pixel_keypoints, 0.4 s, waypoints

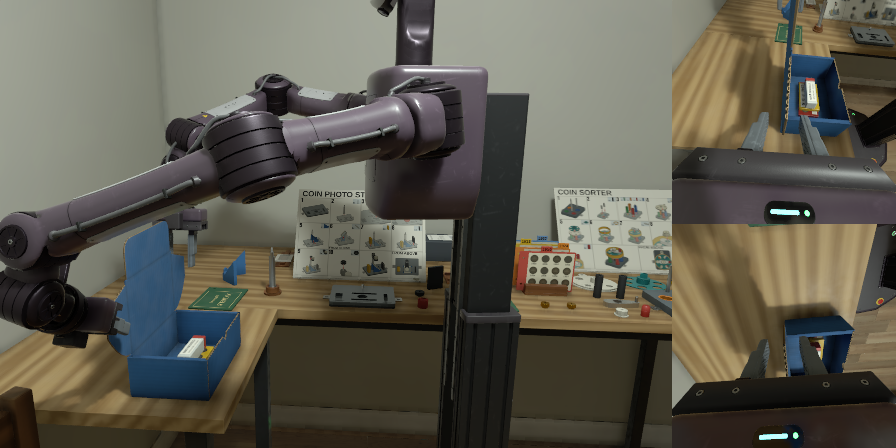R -354 85 1093, -2 100 8, 100 3 -7, 40. L -376 171 793, 6 38 92, 100 2 -7, 40. Base. Camera 1304, 1 -98 -22

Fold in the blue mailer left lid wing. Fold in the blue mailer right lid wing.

R345476500 L232628498 B500500500
